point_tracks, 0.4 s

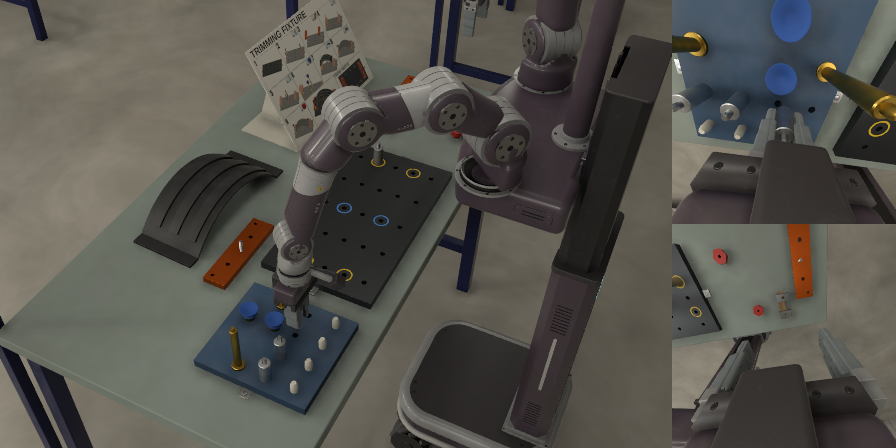R 362 -525 2014, 0 72 70, 45 -62 64, 94. L -80 190 1601, 0 72 69, 45 -62 64, 24. Base. Camera 1320, 0 -72 -69
0: (480.1, -22.4, 1.930)
1: (466.7, 31.1, 1.977)
2: (481.5, 11.0, 2.050)
10: (294.2, 275.8, 1.519)
11: (301.6, 307.7, 1.616)
12: (291.3, 322.5, 1.587)
base: (0.000, 0.000, 0.000)

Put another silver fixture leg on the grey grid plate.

0: (480.3, -22.4, 1.931)
1: (466.9, 31.0, 1.978)
2: (481.6, 11.0, 2.051)
10: (316.5, 241.6, 1.567)
11: (321.3, 276.2, 1.661)
12: (314.1, 286.6, 1.639)
